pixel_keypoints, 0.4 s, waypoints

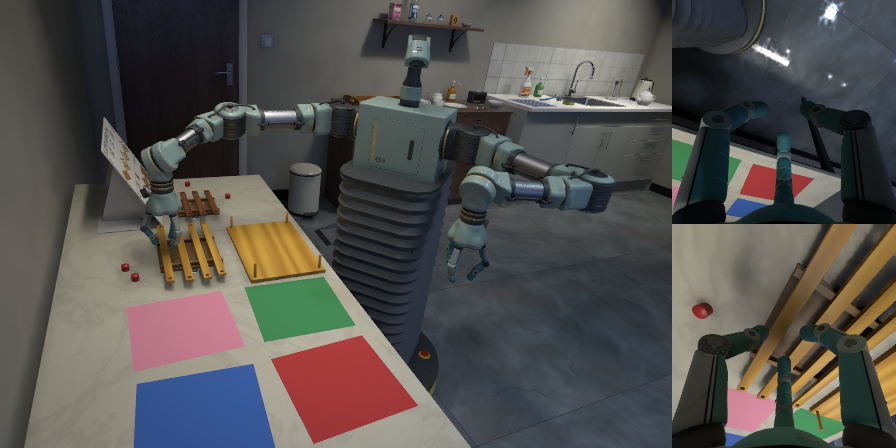R -482 44 1285, -9 90 43, 91 -10 39, 42, tips 0 -29 147, 25 14 146, -25 15 146. L 312 125 1151, -9 90 43, 98 16 -13, 42, tips 0 29 147, 25 -15 147, -25 -14 147. Base. Camera 693, 9 -90 -43

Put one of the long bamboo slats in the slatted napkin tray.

R328475508319534507342530507t500499500i500499500m501500500 L631509500631574501610569500t500500500i500500500m500500500 B500500500
